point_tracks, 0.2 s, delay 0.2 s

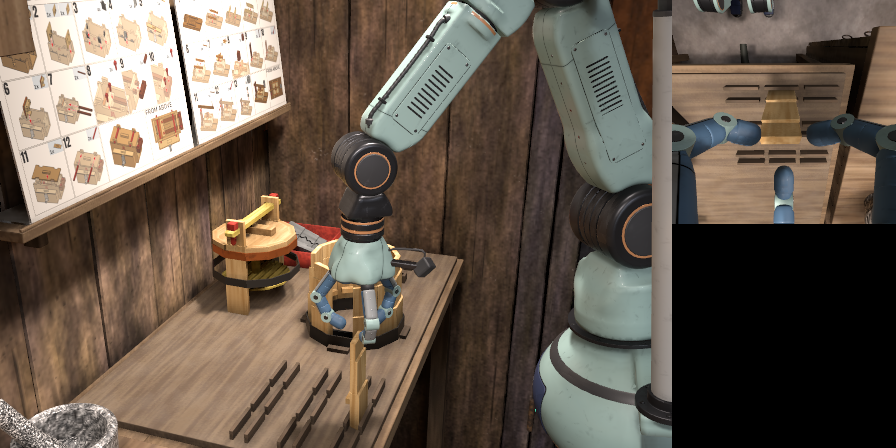R 35 155 1010, -1 94 35, -76 23 -61, 43, tips 0 -30 132, 26 15 132, -26 15 132. Base. Camera 675, 0 -94 -35
0: (360.7, 253.7, 0.968)
1: (374.9, 323.2, 1.030)
2: (342.8, 337.2, 0.991)
3: (0.000, -0.030, 0.132)
4: (0.026, 0.015, 0.132)
5: (-0.026, 0.015, 0.132)
base: (0.000, 0.000, 0.000)

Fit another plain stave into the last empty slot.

0: (361.1, 285.9, 0.991)
1: (375.6, 352.2, 1.052)
2: (344.0, 367.1, 1.013)
4: (0.026, 0.014, 0.132)
5: (-0.026, 0.015, 0.133)
